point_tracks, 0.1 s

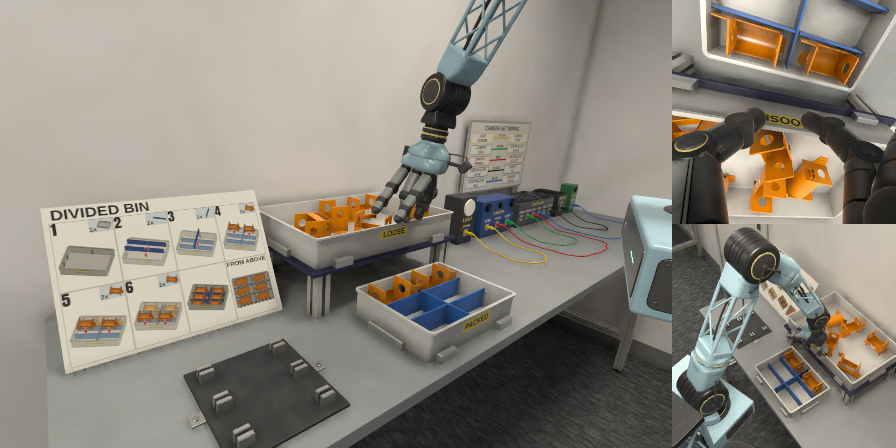R 189 -28 907, -19 93 31, -64 12 -76, 37, tips 0 -32 176, 30 123 158, 0 29 178, -30 123 158. Camera 454, 4 -96 -28
0: (425.3, 163.7, 0.871)
1: (417.7, 210.7, 0.929)
2: (406.4, 212.9, 0.886)
3: (0.000, -0.032, 0.176)
4: (0.030, 0.123, 0.158)
5: (0.000, 0.029, 0.178)
6: (-0.030, 0.123, 0.158)

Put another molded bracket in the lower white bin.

0: (400.0, 150.5, 0.912)
1: (395.0, 197.2, 0.965)
2: (389.4, 199.4, 0.913)
3: (0.000, -0.031, 0.176)
4: (0.030, 0.124, 0.158)
5: (0.000, 0.029, 0.177)
6: (-0.030, 0.125, 0.156)
